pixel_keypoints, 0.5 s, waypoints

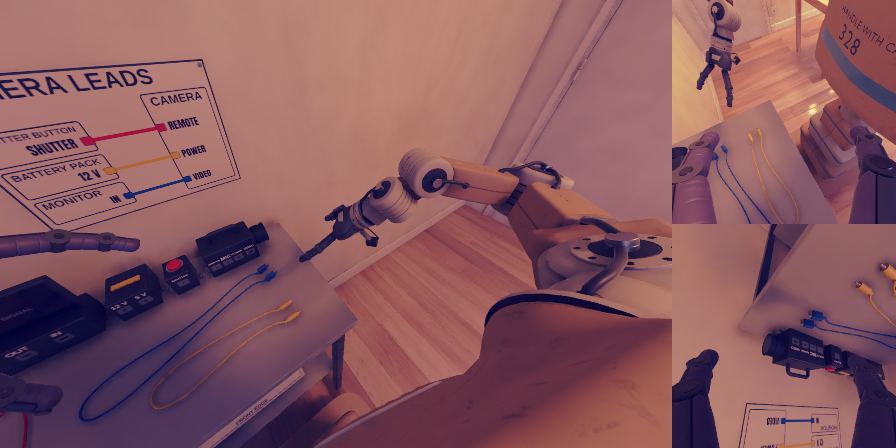R -48 31 577, -65 32 69, -37 66 -66, 126, tips 0 -74 146, 0 74 147. L -236 76 214, 73 36 59, 19 71 -68, 126, tips 0 75 146, 0 -74 147. Base. Head -36 42. Camera 574, 0 -74 -67

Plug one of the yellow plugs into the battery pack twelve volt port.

R508502502489499504462556499t500500500i500500500 L084574499201757500289529499 B500499500
